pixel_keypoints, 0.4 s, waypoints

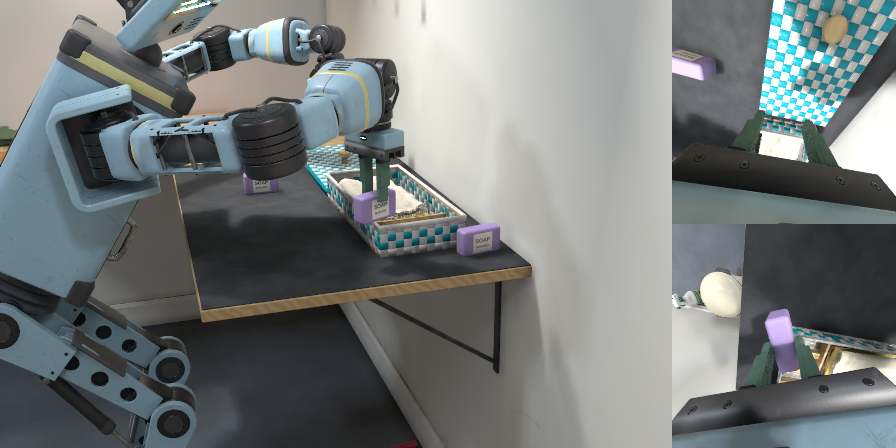R 71 -57 1512, 4 94 33, -63 -24 74, 30. L 2 -235 2004, 11 99 10, 97 -13 22, 53. Base. Camera 590, -4 -94 -33

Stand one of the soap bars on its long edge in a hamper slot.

R569342532582436539559435522 L457269504475341512446345512 B500500500
